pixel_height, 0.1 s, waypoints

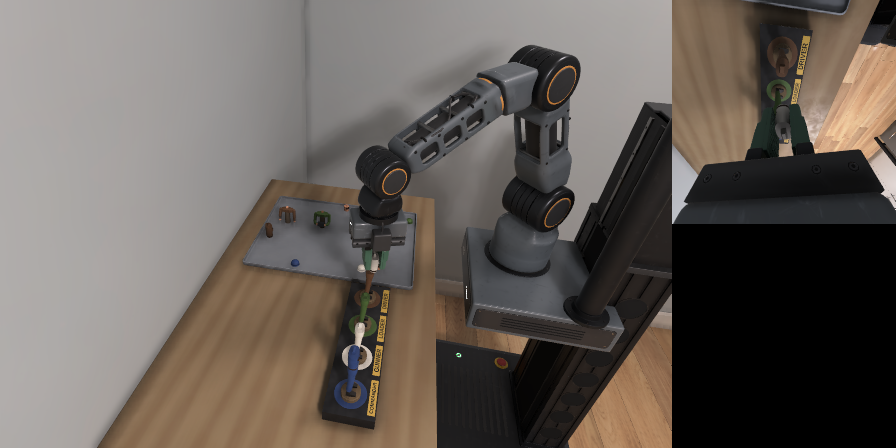R 87 511 604, 1 100 1, 99 -1 11, 17. Base. Camera 683, 2 58 81, 100 -3 0

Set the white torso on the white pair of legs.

R367280169499515500483 B500500500
